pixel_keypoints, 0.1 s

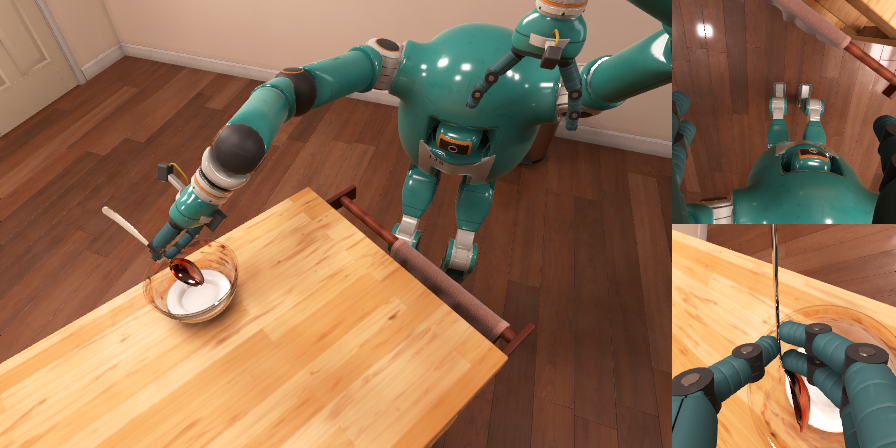R -287 44 683, -64 64 43, 26 -34 90, 0, tips 0 -11 145, 12 4 145, -12 5 145. L 291 -181 644, 2 66 75, -94 -25 25, 126, tips 0 75 145, 12 -74 147, -12 -74 147. Camera 1593, -2 -66 -75

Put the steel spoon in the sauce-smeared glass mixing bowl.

R368489538330559536337552535t500510496i500493497m500494497 L712211500
